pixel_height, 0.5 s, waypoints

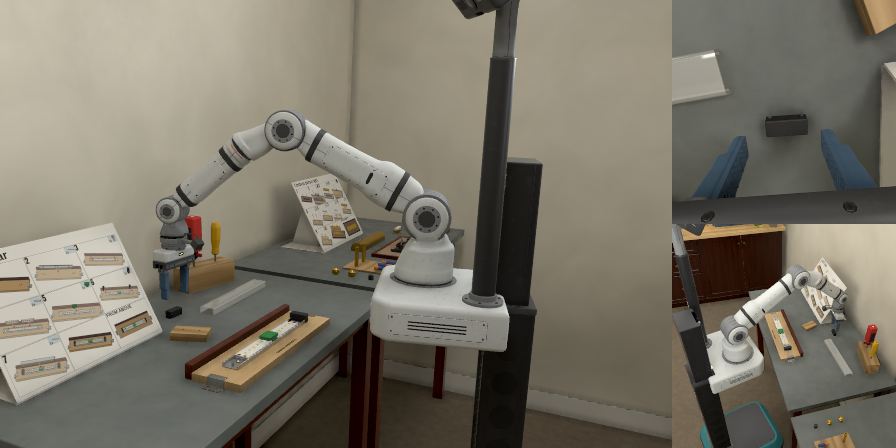R -414 517 1578, 1 100 0, -45 0 -89, 64. Base. Camera 587, 1 20 98, 100 -3 0

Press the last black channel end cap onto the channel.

R173298049501501500500 B500500500
